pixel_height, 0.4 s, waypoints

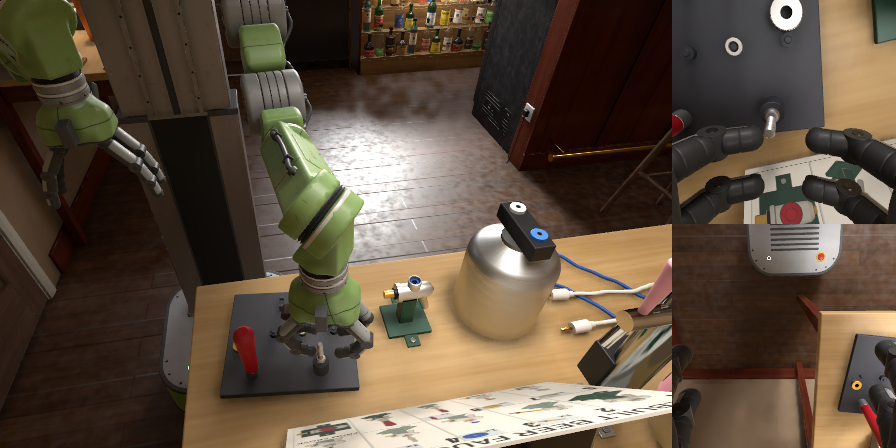R -353 390 515, 0 100 0, 98 0 20, 126, tips 18 -74 147, 18 74 147, -18 74 147, -18 -74 147. L -12 541 335, 1 100 -1, 100 -1 -8, 26, tips 18 21 130, 18 -21 131, -18 -21 131, -18 21 131. Base. Camera 644, 0 67 74, 100 0 0

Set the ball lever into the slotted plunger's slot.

R107187254 L316351099500500501501t500500500i500500500m500501500r500500500 B500500500
